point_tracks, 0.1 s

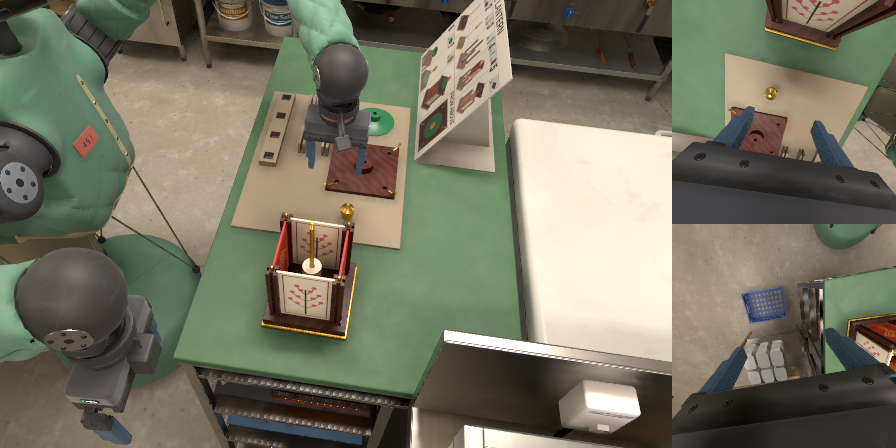R -237 190 621, -5 60 80, 7 -79 60, 110. L -1 -114 996, -4 61 79, -99 -14 6, 80. Base. Camera 896, 4 -60 -80
0: (104.3, 339.9, 0.526)
1: (117.5, 440.0, 0.582)
2: (150.8, 332.5, 0.661)
10: (337.2, 114.4, 0.901)
11: (308.6, 159.4, 0.999)
12: (360.3, 166.6, 0.994)
base: (0.000, 0.000, 0.000)

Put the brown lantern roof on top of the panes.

0: (104.4, 340.4, 0.526)
1: (117.5, 440.3, 0.582)
2: (150.8, 332.8, 0.661)
10: (350.0, 106.1, 0.947)
11: (321.4, 149.9, 1.045)
12: (370.9, 156.7, 1.040)
